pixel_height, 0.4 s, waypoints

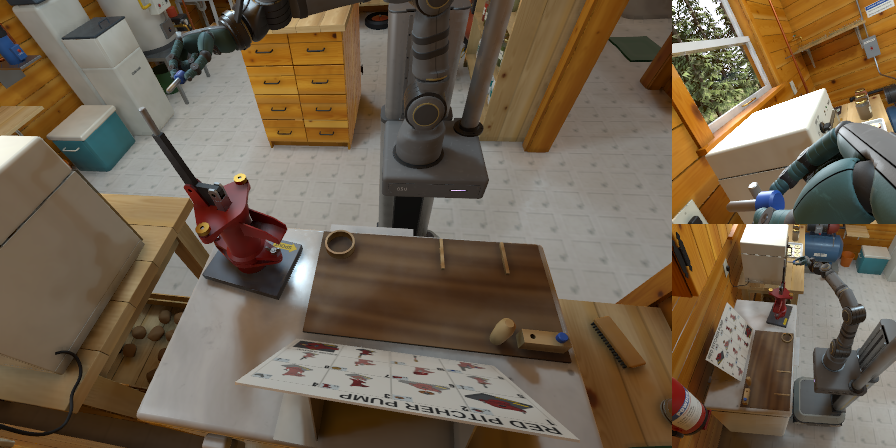R -283 237 537, -23 32 -92, -97 -5 23, 6, tips 13 26 104, 13 51 105, 5 38 52. Base. Camera 722, -7 78 63, 100 9 0

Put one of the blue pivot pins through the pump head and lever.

R199131361492510497494t501513496i502487496m500500500 B500500500
